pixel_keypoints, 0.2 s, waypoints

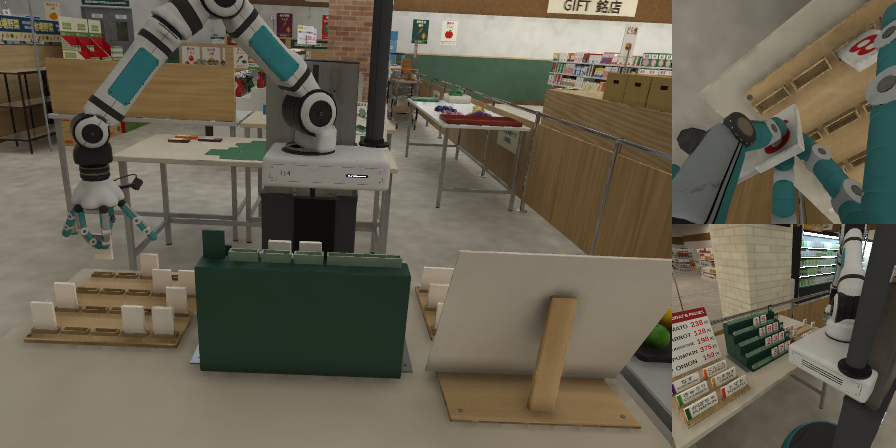R -530 40 1125, -4 94 34, 0 34 -94, 6, tips 0 -10 146, 101 -33 139, 6 9 146, -7 9 146, -100 -33 139. Base. Camera 531, 4 -94 -34

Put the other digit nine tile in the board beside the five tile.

R272432473280507472276512477t500510494i498501501m495493495r505493495l507502504 B501500501
